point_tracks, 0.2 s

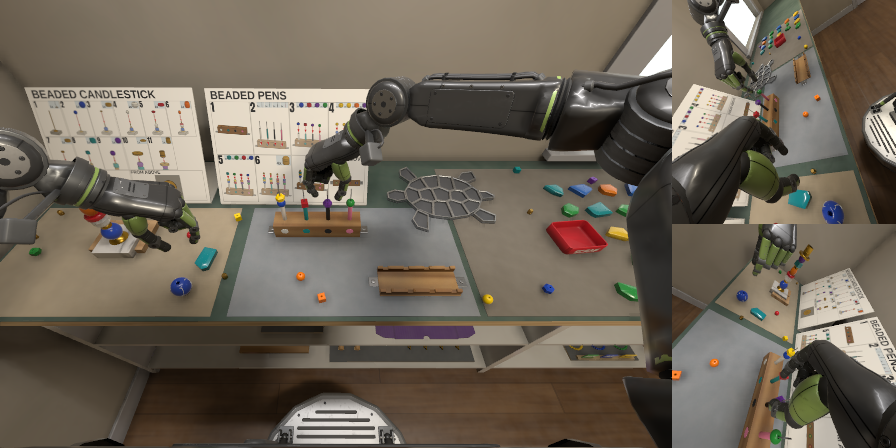R -20 -63 560, 0 64 77, -98 -15 13, 19, tips 15 23 124, 15 71 126, 6 43 73, -10 40 65, -22 40 59. L -277 31 478, 0 64 77, -94 26 -22, 17, tips 15 -24 125, 15 -69 125, 6 -43 74, -10 -40 66, -21 -40 59. Base. Head 0 50. Camera 567, 0 -64 -77
0: (323.6, 141.9, 0.467)
1: (334.8, 193.7, 0.557)
2: (316.3, 191.1, 0.562)
3: (0.015, 0.023, 0.124)
4: (0.015, 0.071, 0.126)
5: (0.006, 0.043, 0.073)
6: (-0.010, 0.040, 0.065)
7: (-0.022, 0.040, 0.059)
10: (140.2, 191.2, 0.385)
11: (166.3, 243.6, 0.474)
12: (189.0, 237.7, 0.482)
13: (0.015, -0.024, 0.125)
14: (0.015, -0.069, 0.125)
15: (0.006, -0.043, 0.074)
16: (-0.010, -0.040, 0.066)
17: (-0.021, -0.040, 0.059)
base: (0.000, 0.000, 0.000)
head: (0.001, 0.874)

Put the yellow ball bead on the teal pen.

0: (351.7, 153.3, 0.461)
1: (358.5, 204.3, 0.550)
2: (339.5, 201.4, 0.556)
3: (0.015, 0.024, 0.124)
4: (0.015, 0.071, 0.125)
5: (0.006, 0.043, 0.074)
6: (-0.010, 0.040, 0.066)
7: (-0.022, 0.039, 0.060)
10: (139.6, 191.3, 0.385)
11: (165.7, 243.7, 0.473)
12: (188.6, 237.8, 0.482)
13: (0.016, -0.024, 0.125)
